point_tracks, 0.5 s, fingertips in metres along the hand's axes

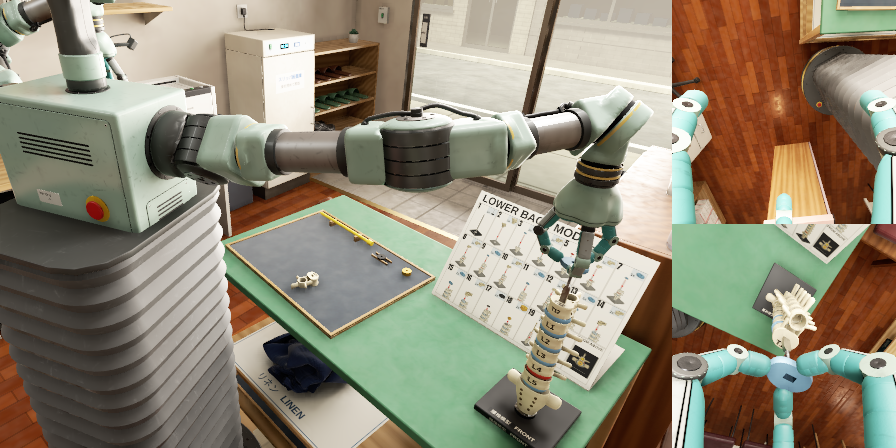R 378 68 760, -1 88 47, 67 35 -65, 27, tips 0 -22 132, 19 10 132, -19 10 133. L -588 -330 1200, -3 87 49, 94 20 -28, 142, tips 0 82 147, 71 -41 147, -71 -41 147. Base. Camera 778, 3 -87 -49
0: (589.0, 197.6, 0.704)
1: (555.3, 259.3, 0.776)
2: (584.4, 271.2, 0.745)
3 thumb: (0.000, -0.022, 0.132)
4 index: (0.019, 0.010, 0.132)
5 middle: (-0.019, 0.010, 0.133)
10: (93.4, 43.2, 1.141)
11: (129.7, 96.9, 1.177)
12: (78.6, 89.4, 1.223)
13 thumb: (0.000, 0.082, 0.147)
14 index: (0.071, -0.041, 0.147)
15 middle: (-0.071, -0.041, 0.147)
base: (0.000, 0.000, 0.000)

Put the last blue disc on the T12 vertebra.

0: (589.1, 205.0, 0.709)
1: (558.4, 267.6, 0.775)
2: (578.0, 276.0, 0.755)
3 thumb: (0.000, -0.019, 0.131)
4 index: (0.007, 0.008, 0.126)
5 middle: (-0.007, 0.006, 0.125)
10: (93.3, 43.2, 1.141)
11: (129.7, 96.9, 1.177)
12: (78.6, 89.5, 1.223)
